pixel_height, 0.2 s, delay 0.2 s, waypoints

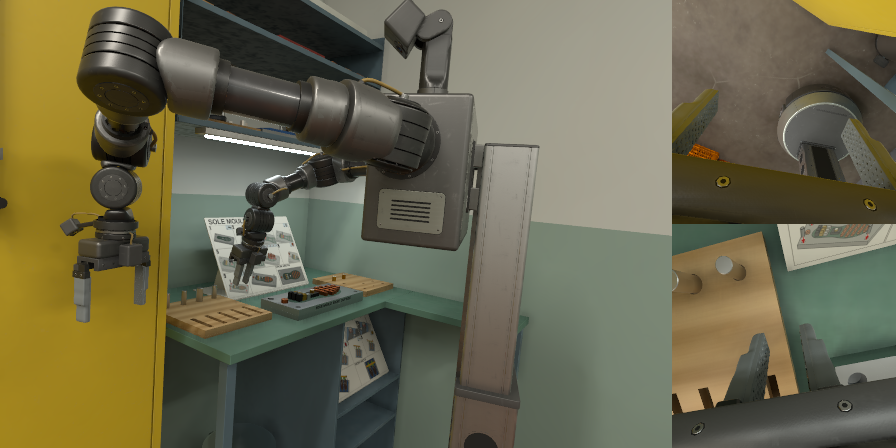R -277 319 1334, -25 95 19, 59 -1 81, 29. L -374 239 738, 0 100 0, 33 0 94, 110. Base. Camera 409, 1 9 100, 100 -8 0

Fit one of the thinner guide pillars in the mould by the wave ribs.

R225278089502500502500 L112304170 B500500500
